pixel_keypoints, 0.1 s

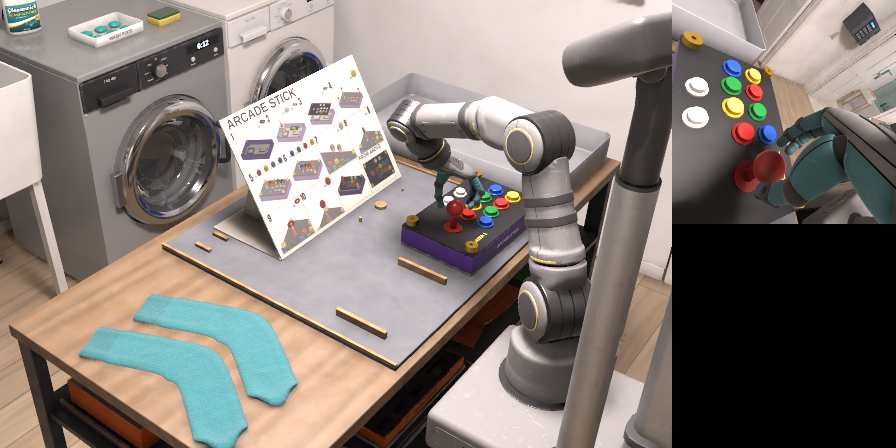R 236 -43 1693, -1 83 55, 100 -4 7, 44, tips 12 11 104, 18 68 105, 4 68 105. Base. Camera 1023, 1 -83 -55

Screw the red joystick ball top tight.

R624376495601458495636456496t500499500i500502500m500502500 B500500500
